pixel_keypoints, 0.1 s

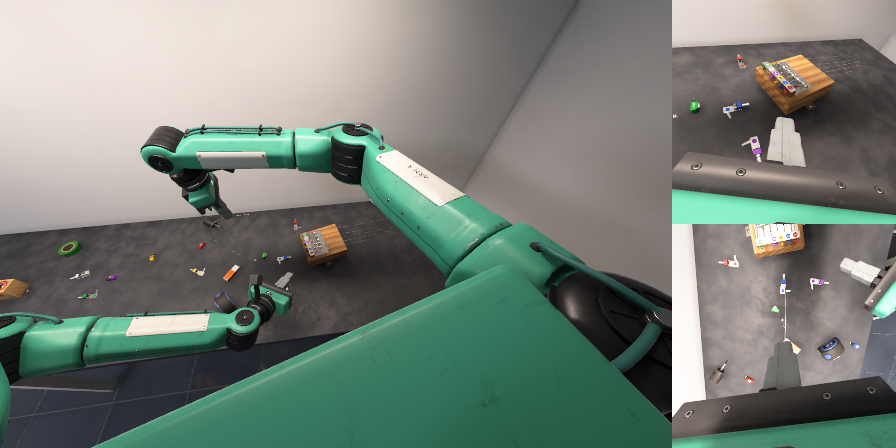R -299 -28 613, 16 57 81, 37 72 -58, 0. L -147 165 693, 31 -36 88, 93 28 -22, 0. Base. Head -22 51. Camera 760, 0 -62 -78

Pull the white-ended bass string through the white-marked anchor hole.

R362437500390480500391487500 L429616500455580500449576500 B500500500
